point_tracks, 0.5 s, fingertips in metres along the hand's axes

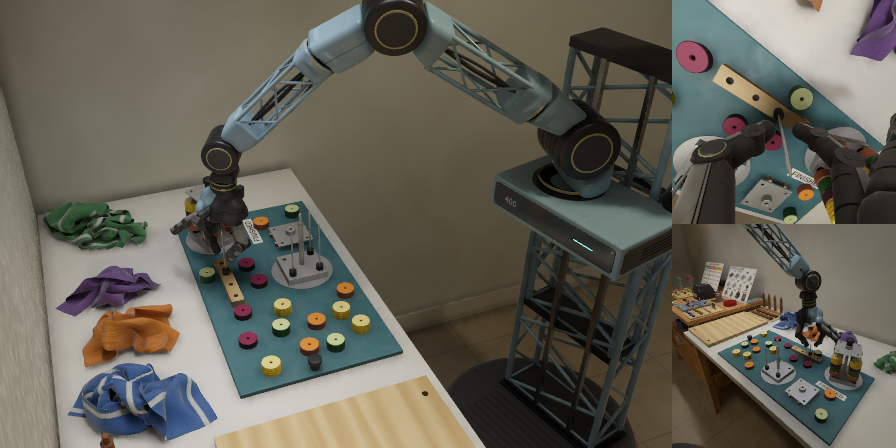R -265 60 1745, -9 79 60, -82 -40 41, 20, tips 0 -23 176, 30 125 157, 0 21 179, -30 124 157. Camera 1104, 0 -84 -55
0: (222.4, 207.6, 1.672)
1: (228.9, 252.2, 1.736)
2: (215.9, 245.0, 1.753)
3 thumb: (0.000, -0.023, 0.176)
4 index: (0.030, 0.125, 0.157)
5 middle: (0.000, 0.021, 0.179)
6 ring: (-0.030, 0.124, 0.157)

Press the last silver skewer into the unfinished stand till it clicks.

0: (223.4, 212.9, 1.679)
1: (229.5, 257.1, 1.743)
2: (216.6, 249.8, 1.759)
3 thumb: (0.000, -0.022, 0.176)
4 index: (0.030, 0.124, 0.157)
6 ring: (-0.030, 0.125, 0.157)
